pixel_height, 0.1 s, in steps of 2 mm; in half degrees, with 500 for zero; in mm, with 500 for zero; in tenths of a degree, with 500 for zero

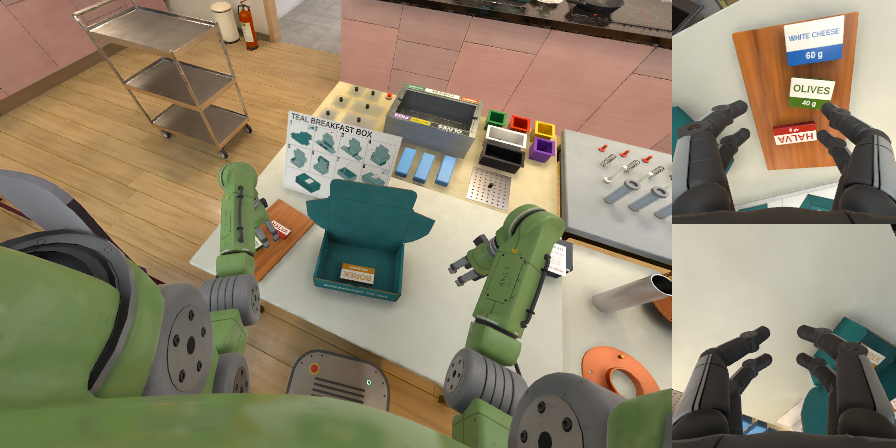R 358 676 262, -9 100 2, -94 -8 -32, 30, tips 18 -23 147, 18 23 146, -18 23 146, -18 -23 146. L -245 734 426, 0 100 -5, -70 4 72, 83, tips 18 49 147, 18 -49 147, -18 -50 147, -18 50 147. Base. Camera 1617, 0 85 53, 100 0 0

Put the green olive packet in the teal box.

R464273470500500500501t500500500i500500500m500500500r500500500 L253231434504506500501t500501500i500500500m500500500r500500500 B500500500
